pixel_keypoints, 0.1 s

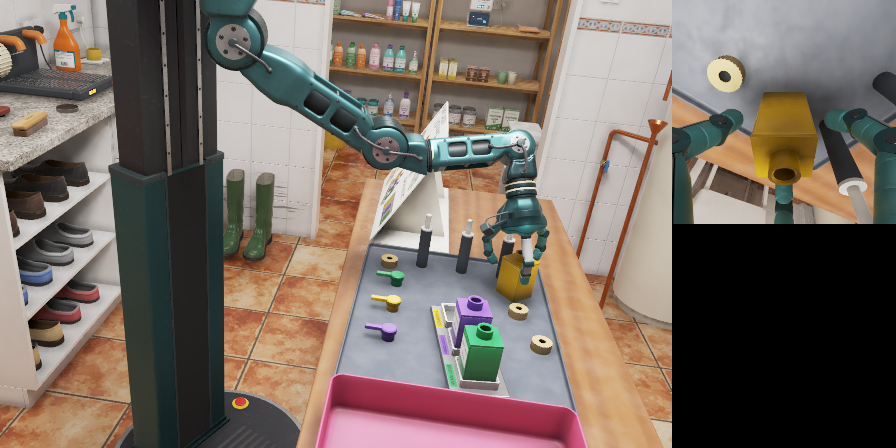R 381 82 1297, 9 85 52, -1 -52 85, 86, tips 0 -51 153, 44 26 152, -44 26 152. Base. Camera 692, 7 -90 -44

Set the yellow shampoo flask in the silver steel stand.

R683486501686582499673537503t500500500i500500500m500500500 B500500500
